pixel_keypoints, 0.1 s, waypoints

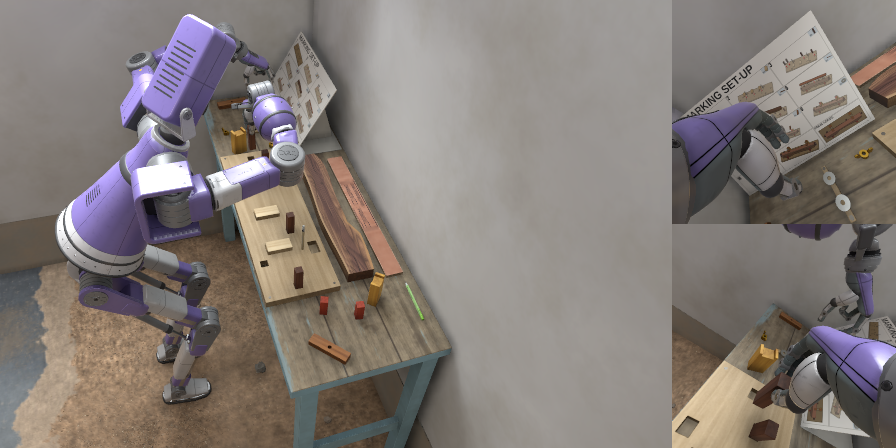R -284 -320 1889, -7 70 71, -32 -69 65, 17, tips 15 30 124, 23 61 125, 6 62 125, -10 42 56. L -278 -497 2039, -8 69 72, -94 18 -28, 54, tips 15 -12 124, 24 -81 125, 6 -81 125, -10 -40 66. Base. Camera 2107, 7 -69 -72

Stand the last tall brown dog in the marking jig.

R412318522415365524413359519t502520492i498489496m499490496r500500500 L422248500412295500432291500i500500500r500500500 B500500500
